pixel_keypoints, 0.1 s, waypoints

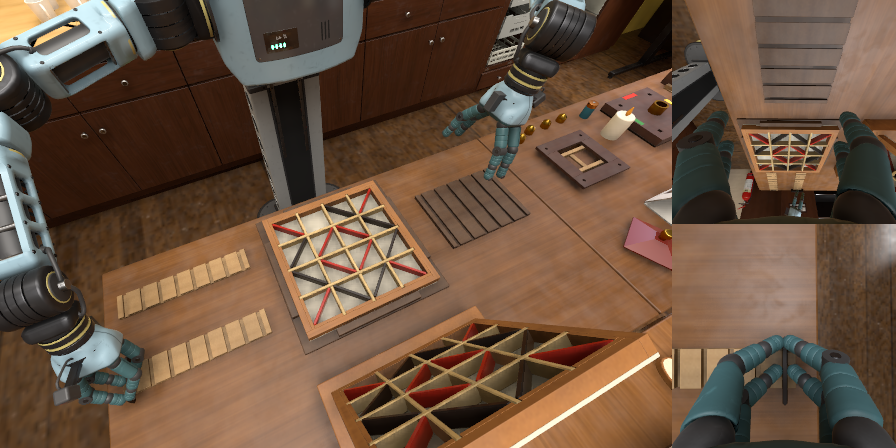R -355 272 534, 17 80 57, -91 35 -22, 0, tips 19 -8 131, 19 6 131, -19 11 131, -19 -9 132. L 277 -147 636, -26 64 73, 42 75 -51, 112, tips 19 66 131, 19 -66 131, -19 -66 131, -19 66 131. Base. Camera 622, -1 -56 -83

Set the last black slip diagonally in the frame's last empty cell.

R244677497297734498281745496t500504498i500494497m500494497r500506497 L675306499658422501616360500t500500500i500500500m500500500r500500500 B500500500
